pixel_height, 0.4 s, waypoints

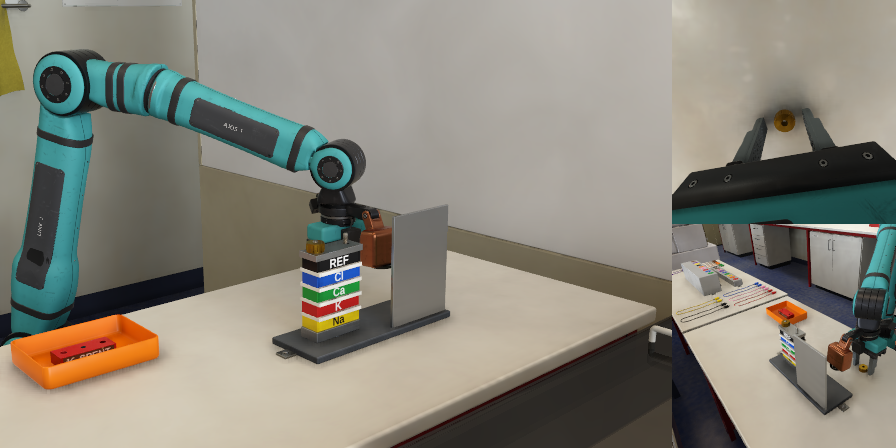R 4 506 1504, 0 100 0, 75 0 67, 50. Camera 521, 0 25 97, 100 0 0

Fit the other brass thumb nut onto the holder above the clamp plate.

R337283018500500500450
